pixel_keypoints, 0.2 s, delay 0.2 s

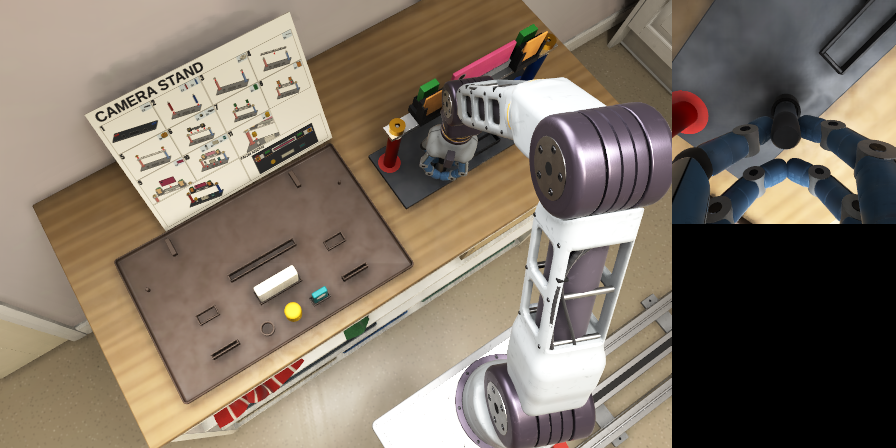R 220 -120 1136, -1 34 94, 97 22 -7, 14, tips 18 -13 146, 18 17 146, -18 8 144, -18 -4 144. Camera 1097, 0 -34 -94

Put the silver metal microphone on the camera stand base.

R615372500594410500612416500t500498500i500502500m500502500r500498500
